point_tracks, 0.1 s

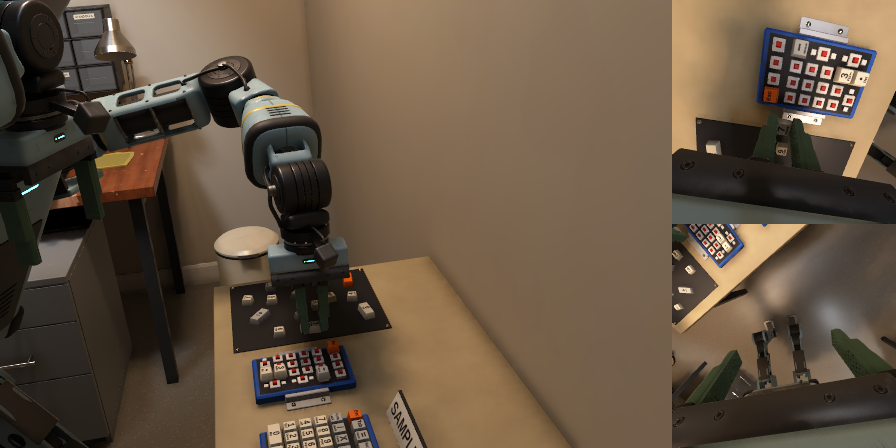R -306 6 694, 6 91 40, -21 40 -89, 110. L -32 146 914, 8 95 30, -99 11 -10, 17. Base. Camera 546, -6 -91 -40
0: (35.2, 124.1, 0.646)
1: (95.0, 206.6, 0.752)
2: (24.6, 254.6, 0.636)
10: (305.8, 245.2, 0.877)
11: (301.0, 323.0, 0.912)
12: (325.6, 319.8, 0.916)
base: (0.000, 0.000, 0.000)

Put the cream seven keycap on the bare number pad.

0: (35.2, 124.1, 0.646)
1: (95.0, 206.6, 0.752)
2: (24.7, 254.6, 0.636)
10: (295.7, 255.0, 0.851)
11: (292.4, 334.7, 0.885)
12: (315.7, 331.2, 0.890)
